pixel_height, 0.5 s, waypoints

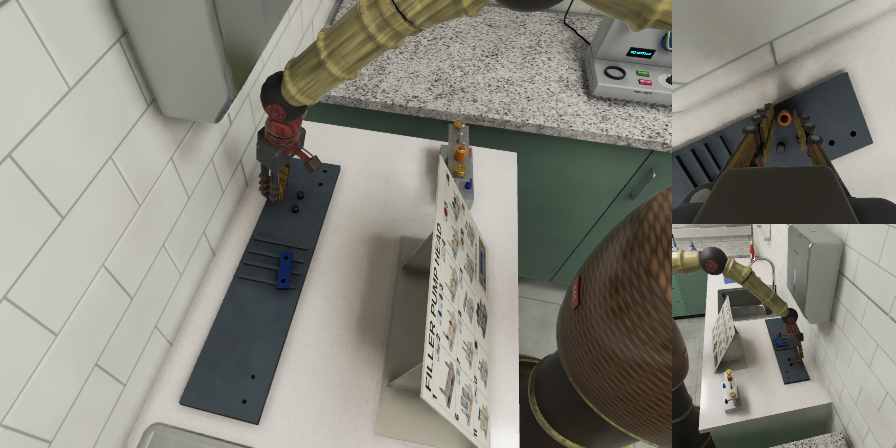R -139 730 639, -18 98 13, 59 0 81, 32. Base. Camera 779, -1 81 59, 100 1 0

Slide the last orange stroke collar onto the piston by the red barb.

R277187045500500500483 B500499500
